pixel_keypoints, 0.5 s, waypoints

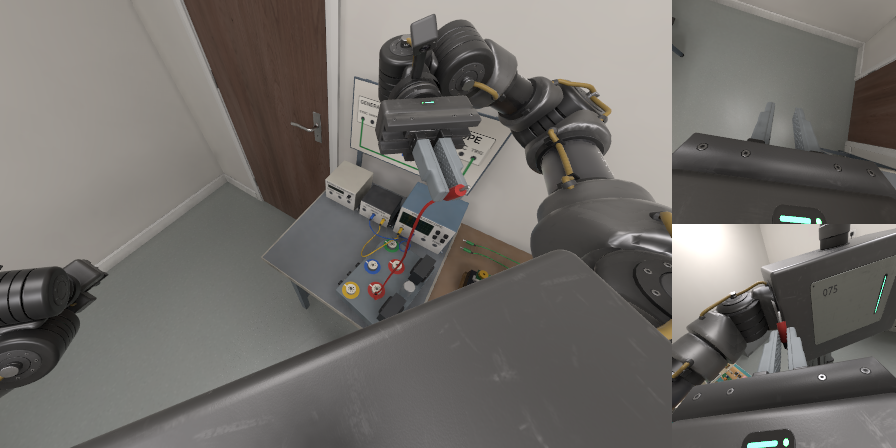R 121 -40 244, 10 89 -44, -99 9 -5, 10. L -539 139 478, -52 20 83, 52 -69 49, 26. Base. Camera 1620, 0 -57 -82

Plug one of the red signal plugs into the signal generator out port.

R578324515607436544589437548 L219600500 B500500500
